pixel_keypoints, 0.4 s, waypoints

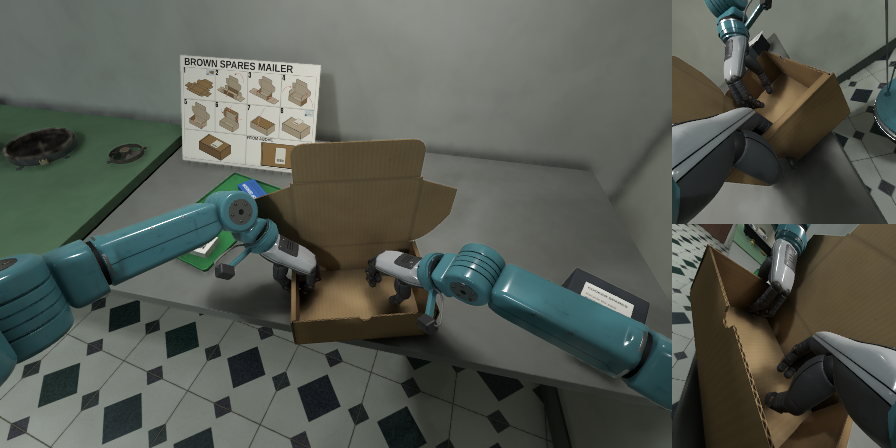R 97 132 653, -10 61 79, -67 -63 40, 35, tips 15 22 124, 21 72 126, 4 72 125. L -80 131 661, -7 71 70, -100 -2 -8, 3, tips 17 -38 122, 22 -56 124, 5 -56 122. Base. Head 0 45. Camera 1379, 0 -71 -70

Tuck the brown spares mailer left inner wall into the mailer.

R573558500562613511547572515t499499500i500500499m500500500 L460541507456596507465597506t504468483i498523488m500505497 B500500500 E500500
